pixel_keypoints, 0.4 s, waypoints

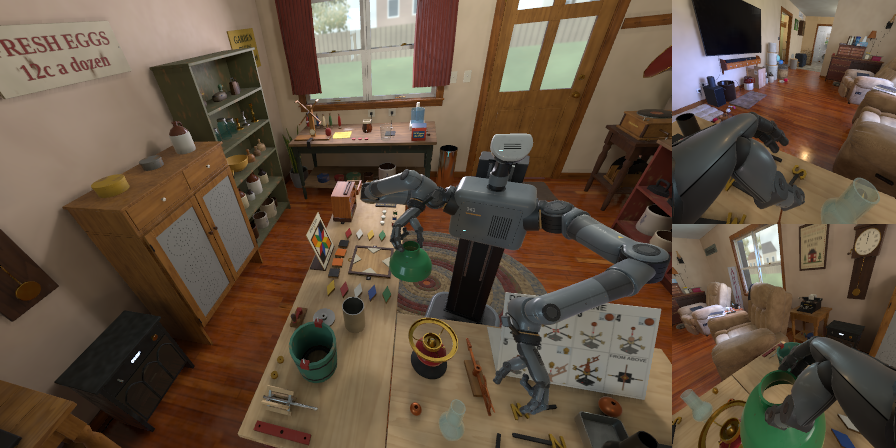R 257 76 973, 20 98 -9, -98 19 -10, 50, tips 17 12 124, 26 79 125, 6 78 125, -14 43 57. L 467 449 742, -51 83 25, -44 -50 75, 63, tips 17 -7 124, 27 -87 125, 6 -87 125, -13 -40 67. Base. Camera 1074, -11 -80 -59

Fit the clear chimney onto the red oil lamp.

R565481500580528499565533500t503525496i499487498m500488497r500500500 L675703517631721529655771520t500500500i500500500m500500500r500500500
